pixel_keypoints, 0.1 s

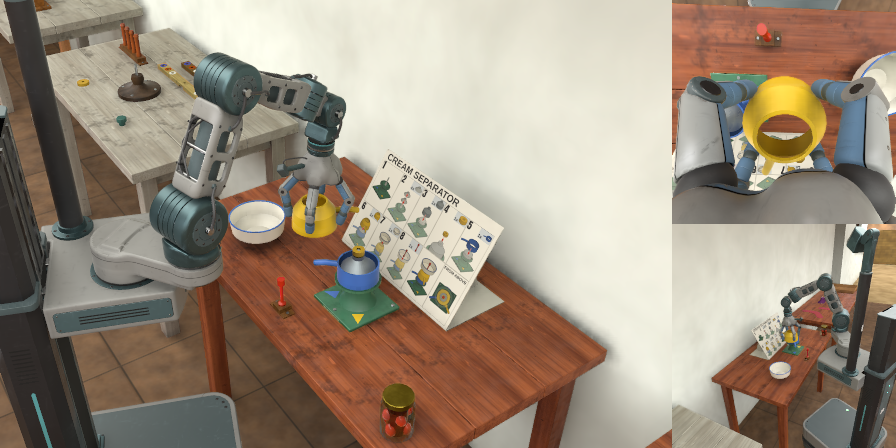R -49 -22 1799, -9 85 51, 15 -50 86, 97, tips 0 -57 157, 57 0 158, 0 59 158, -58 0 157. Base. Camera 1216, 0 -82 -58

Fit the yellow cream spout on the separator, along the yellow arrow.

R489411488473495496494466485t500505500i493500499m500493499r506500499
